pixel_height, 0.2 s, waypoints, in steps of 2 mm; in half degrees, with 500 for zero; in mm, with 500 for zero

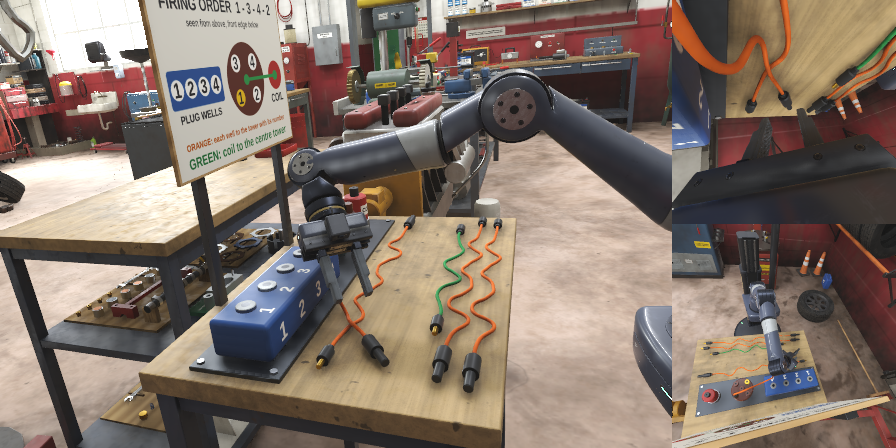R -11 346 693, 22 71 -67, 95 0 31, 38. Camera 1221, -3 32 95, 99 10 0

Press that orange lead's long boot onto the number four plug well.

R353294436
